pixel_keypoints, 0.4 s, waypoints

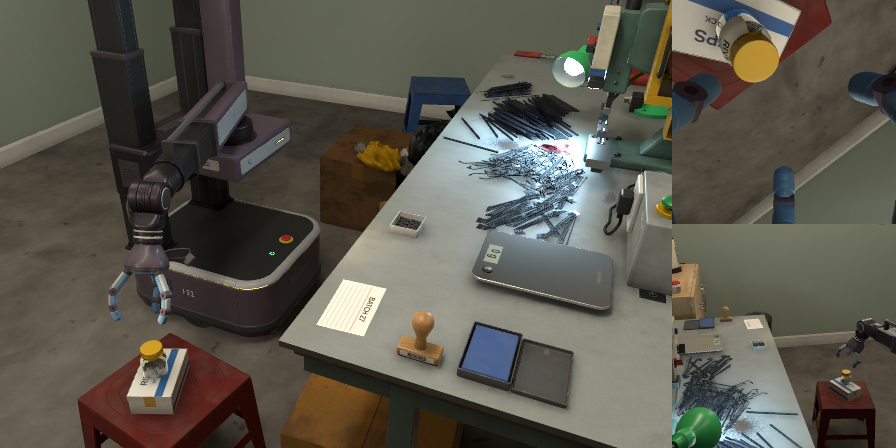R -407 190 1243, -6 100 6, -9 5 -99, 94, tips 0 -55 147, 48 28 147, -48 28 147. Camera 1302, 1 -86 -50

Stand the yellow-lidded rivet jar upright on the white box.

done
